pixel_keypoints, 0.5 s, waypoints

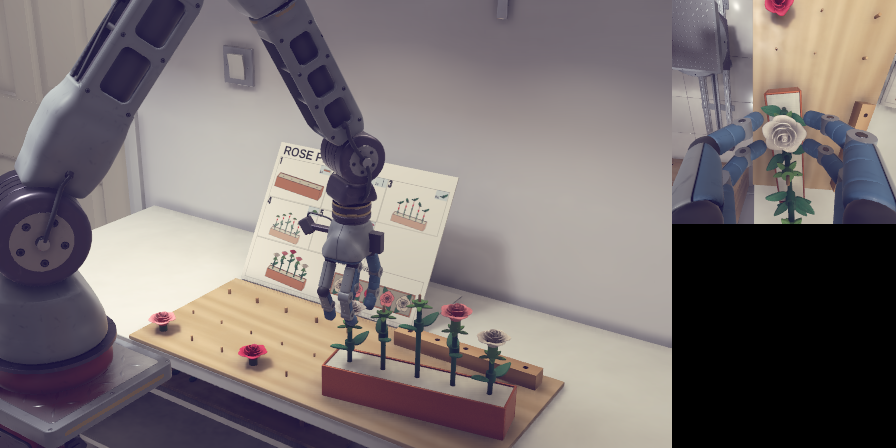R 22 130 1410, -1 93 37, 47 -32 82, 44, tips 19 -30 146, 18 30 146, -18 30 147, -18 -29 146. Base. Camera 802, 0 -93 -37

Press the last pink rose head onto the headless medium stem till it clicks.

R502468494491587493511563496t500500500i500500500m500501500r500500500 B500500500
